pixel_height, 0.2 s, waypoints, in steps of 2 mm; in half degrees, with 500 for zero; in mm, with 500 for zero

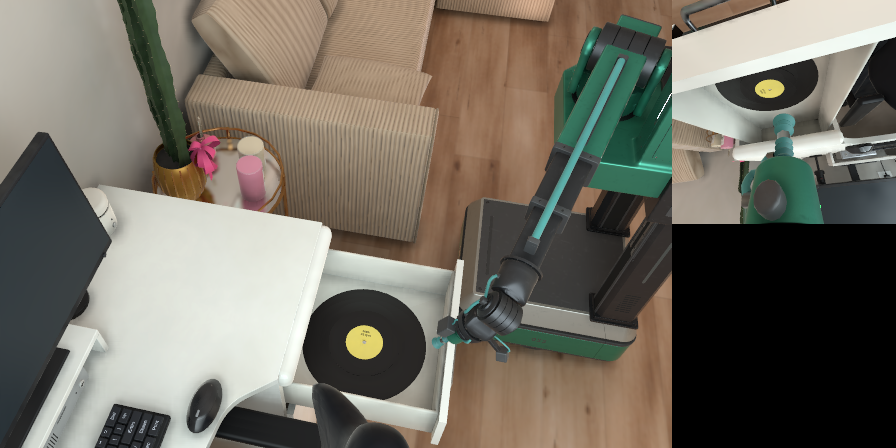R 213 1205 593, -49 86 10, -21 0 -98, 40. Camera 1949, 0 80 60, 100 0 0

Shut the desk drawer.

R455356367504500517500
